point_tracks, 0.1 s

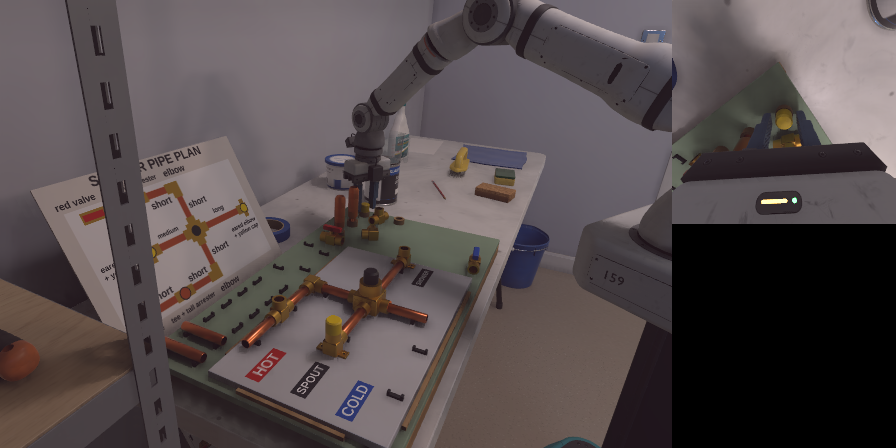R 74 -49 1199, -3 91 41, 84 -19 50, 35. Base. Camera 509, 3 -91 -40
0: (366.8, 158.6, 1.150)
1: (355.2, 205.9, 1.185)
2: (372.6, 202.2, 1.213)
base: (0.000, 0.000, 0.000)

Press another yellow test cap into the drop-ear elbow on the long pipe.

0: (366.7, 158.6, 1.151)
1: (360.7, 204.7, 1.194)
2: (367.1, 203.3, 1.204)
